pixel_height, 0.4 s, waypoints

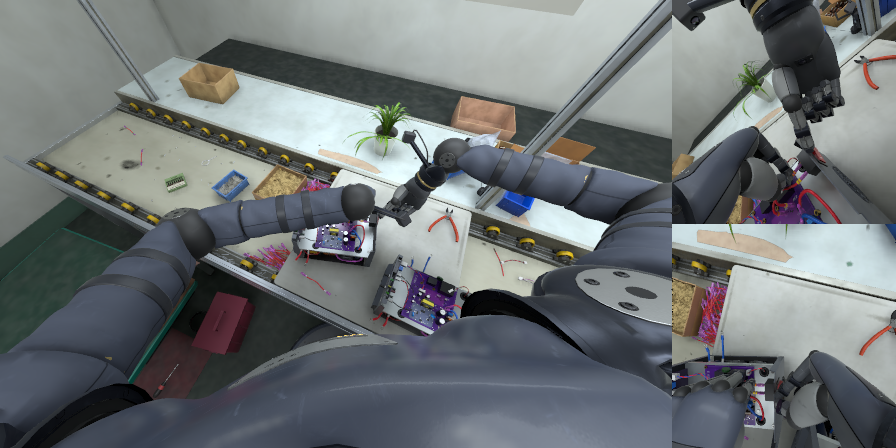R 130 526 340, -71 52 -48, 27 82 50, 0, tips 14 38 123, 18 49 125, 6 44 68, -10 41 61, -21 40 55. L 70 546 355, -9 99 4, -34 0 -94, 0, tips 14 -42 123, 18 -47 124, 6 -45 63, -10 -43 56, -22 -42 51. Base. Head -13 60. Camera 730, 0 86 51, 100 0 0

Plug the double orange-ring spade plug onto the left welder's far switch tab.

R380213204501499500500t501503499i500502500m500500500r500500500l500500500 L361213182499501499501t504474488i504526486m500500501r500500500l500500500 B500500500
